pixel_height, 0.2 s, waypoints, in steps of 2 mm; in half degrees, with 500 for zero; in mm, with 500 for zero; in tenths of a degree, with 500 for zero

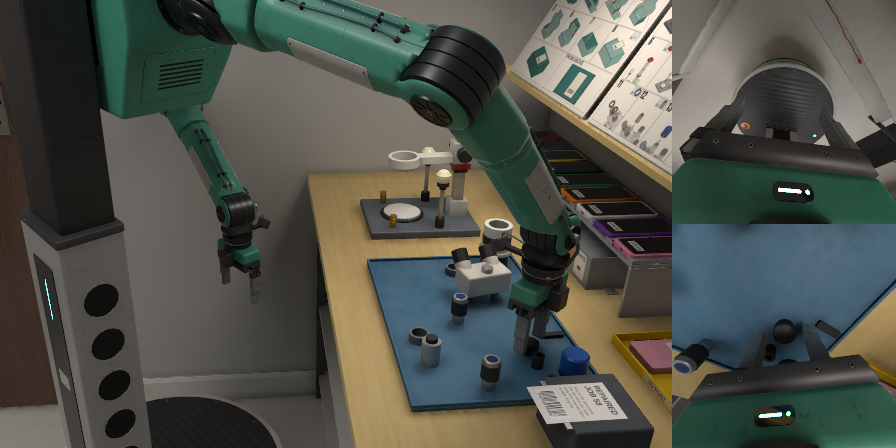R 342 660 946, -1 100 0, 69 1 72, 54. L -220 842 1399, 0 100 0, 68 0 -73, 110. Base. Camera 1494, 1 43 90, 100 -2 0

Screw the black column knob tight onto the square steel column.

R528342412500500500500 L239287326500500500500 B500500500
